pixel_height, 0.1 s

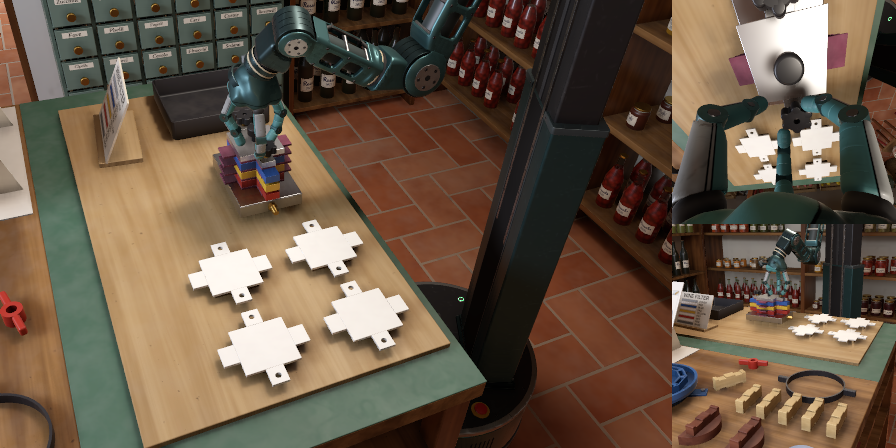R -109 700 1037, 1 100 0, 96 -1 -28, 46, tips 0 -31 153, 28 16 152, -27 16 152. Base. Camera 856, 4 65 76, 100 -6 0

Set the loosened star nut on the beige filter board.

R264142156500500500499t500500500i499499499m500500500 B500500500
